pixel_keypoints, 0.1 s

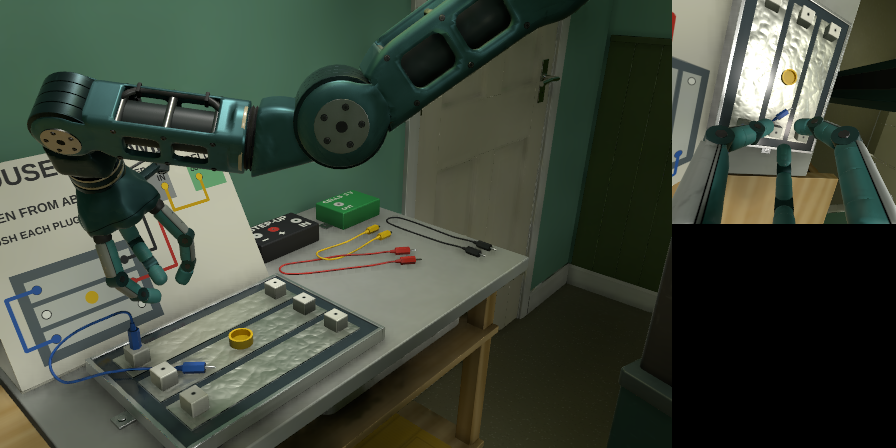R -216 70 737, 36 83 43, 53 20 -82, 29, tips 0 -23 152, 20 11 152, -20 11 152. Camera 510, 0 -92 -40

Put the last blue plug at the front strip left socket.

R281472491337576495352587490t500500500i500501499m500501500
